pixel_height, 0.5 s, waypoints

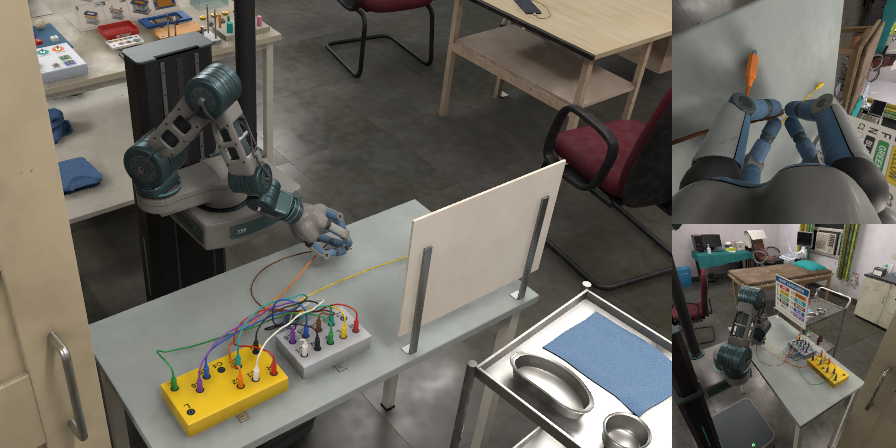R 76 1239 1584, 75 64 17, 60 -54 -59, 14, tips 0 -18 157, 15 0 156, 0 15 156, -18 0 157. Base. Camera 1289, 3 60 80, 100 -5 0

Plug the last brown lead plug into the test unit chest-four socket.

R338241078501526517498t500502499i500500500m500500500r505500498 B500500500
